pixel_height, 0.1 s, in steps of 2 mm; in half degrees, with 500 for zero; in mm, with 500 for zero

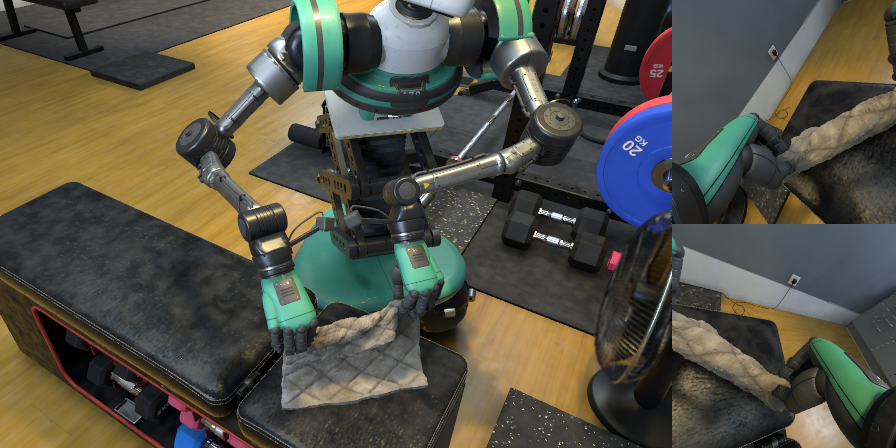R -48 679 575, 6 100 3, 39 1 -92, 0, tips 16 31 123, 21 45 124, 4 44 124, -13 47 122, -28 49 109. L 131 685 654, -8 100 0, -39 -3 92, 1, tips 15 -30 124, 21 -47 124, 5 -46 125, -12 -47 122, -28 -49 109. Camera 1268, 1 59 80, 100 -1 0

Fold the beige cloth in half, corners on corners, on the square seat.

R298337285501500500500t504541478i497479488m501491494r500500500l500500500 L394308282501500499499t506458478i497523487m500511493r500499500l500500500
